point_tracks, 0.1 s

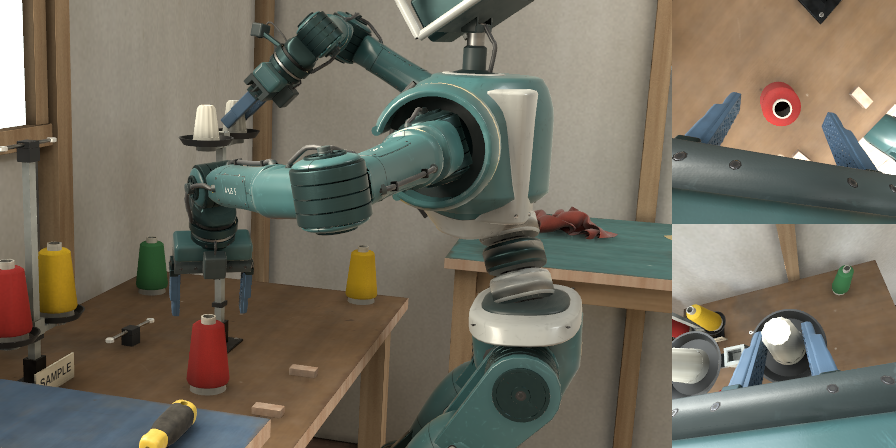R -174 -180 1635, -71 63 33, 28 -18 94, 38. L -190 122 1430, -11 85 51, 97 -2 23, 90. Base. Camera 550, 4 -98 -20
0: (282.0, 71.0, 1.596)
1: (227.6, 119.7, 1.607)
2: (240.5, 117.2, 1.663)
10: (211.9, 236.6, 1.369)
11: (245.1, 302.4, 1.443)
12: (171.7, 305.3, 1.418)
base: (0.000, 0.000, 0.000)

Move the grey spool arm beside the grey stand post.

0: (282.4, 79.4, 1.599)
1: (232.3, 127.0, 1.629)
2: (236.8, 126.1, 1.648)
10: (211.9, 236.6, 1.369)
11: (245.1, 302.4, 1.443)
12: (171.8, 305.3, 1.418)
